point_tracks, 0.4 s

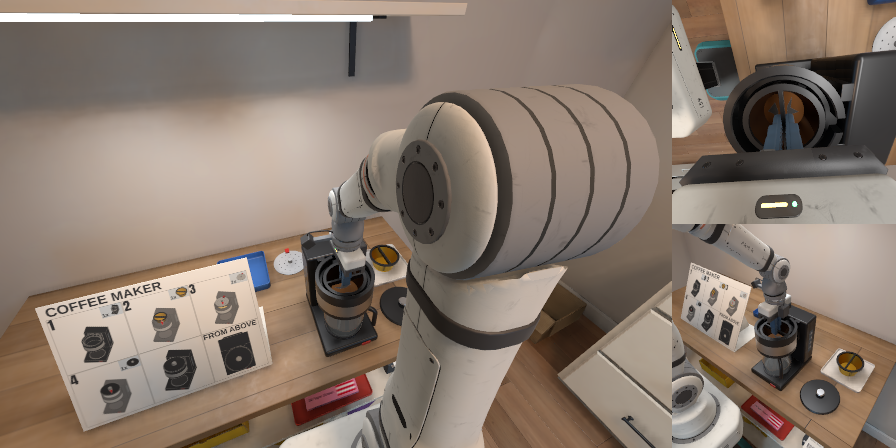R 22 137 654, -1 79 62, -33 -58 74, 5. Base. Camera 731, 0 -79 -62
0: (345.6, 242.0, 0.580)
1: (345.8, 281.3, 0.645)
2: (342.2, 274.0, 0.663)
base: (0.000, 0.000, 0.000)

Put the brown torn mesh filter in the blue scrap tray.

0: (344.9, 215.2, 0.538)
1: (344.7, 259.6, 0.603)
2: (341.9, 253.8, 0.619)
